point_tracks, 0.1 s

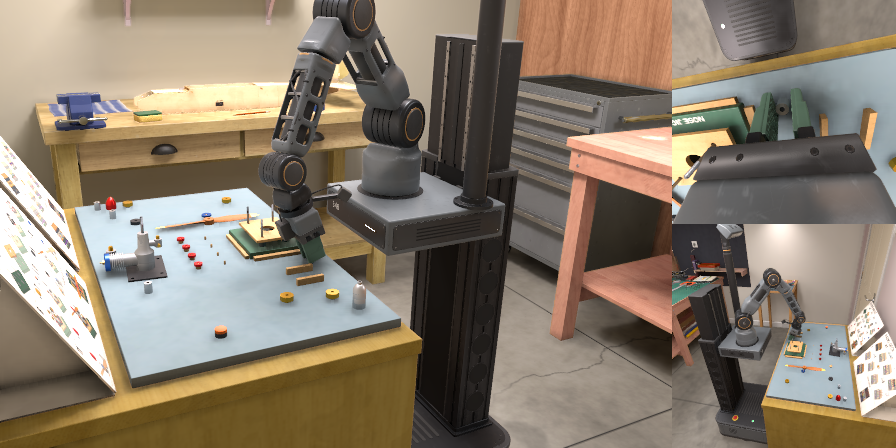R -48 57 1332, 29 84 46, 43 32 -84, 20. Base. Camera 550, 2 -94 -34
0: (292.8, 200.7, 1.277)
1: (307.7, 247.4, 1.349)
2: (315.4, 254.2, 1.316)
base: (0.000, 0.000, 0.000)

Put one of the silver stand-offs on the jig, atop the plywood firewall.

0: (292.9, 200.6, 1.277)
1: (309.6, 248.9, 1.341)
2: (313.6, 252.4, 1.324)
base: (0.000, 0.000, 0.001)
